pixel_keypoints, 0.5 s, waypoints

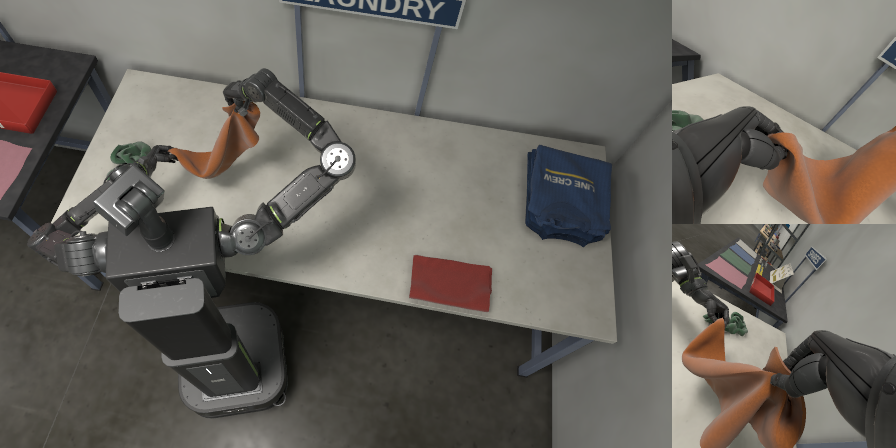R -305 -351 1555, -11 39 92, -82 -56 14, 1, tips 16 34 104, 13 49 106, 3 46 105, -11 41 102, -23 42 92. L -524 -230 1706, 86 -5 50, 35 79 -51, 0, tips 10 -48 98, 18 -46 105, 3 -44 104, -11 -41 102, -24 -42 92. Base. Camera 2467, 2 -45 -89

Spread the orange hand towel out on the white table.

R411322549414355548411351547t501526486i503482492m501493497r500500500 L294369445332376461330370461t505488493i498515493m501505498r500500500 B500500500
